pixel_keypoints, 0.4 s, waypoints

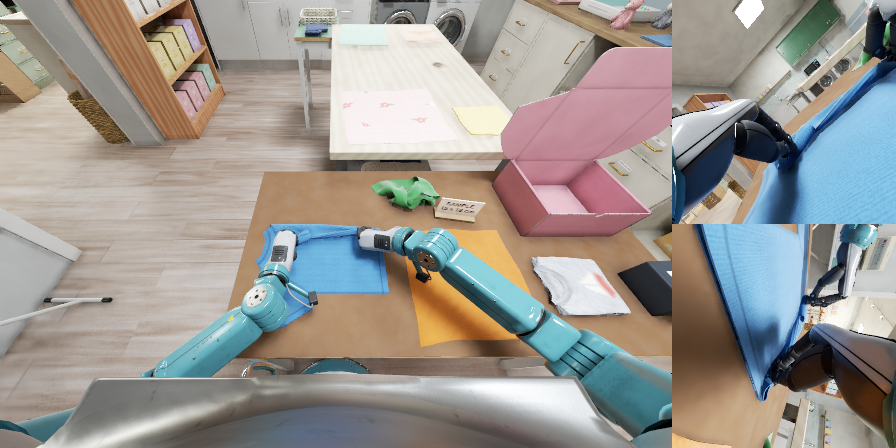R 95 27 647, 0 -21 98, -100 0 0, 0, tips 14 39 124, 22 49 125, 4 46 124. L -117 54 620, 0 1 100, 0 100 -1, 0, tips 13 -50 122, 21 -45 124, 4 -48 125. Base. Head 0 54. Camera 1364, 0 -58 -81

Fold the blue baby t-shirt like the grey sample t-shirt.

R539535505535511501528511501t506540477i496472483m502488493 L447538501457533501457522500t507468480i497522487m502514492 B500500500
